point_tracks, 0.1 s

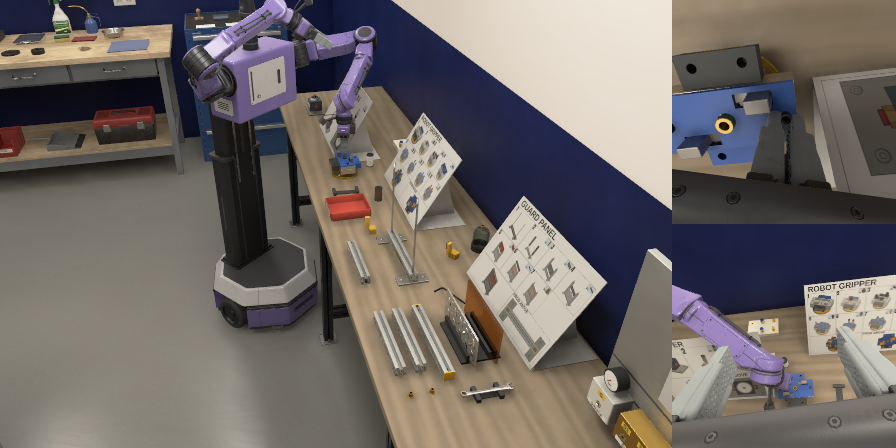R -39 -654 2077, 80 35 50, 28 52 -81, 94. L 35 -309 2418, 2 84 54, 10 -54 83, 8. Base. Camera 1138, -2 -84 -54
0: (296.3, 22.7, 2.017)
1: (320.0, 35.9, 2.123)
2: (328.4, 44.4, 2.031)
10: (343.1, 121.8, 2.352)
11: (343.7, 147.2, 2.430)
12: (343.1, 150.2, 2.406)
base: (0.000, 0.000, 0.000)

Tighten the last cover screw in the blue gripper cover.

0: (296.2, 22.6, 2.017)
1: (319.9, 35.8, 2.123)
2: (328.3, 44.3, 2.031)
10: (342.9, 121.8, 2.353)
11: (343.2, 146.4, 2.436)
12: (343.2, 151.0, 2.400)
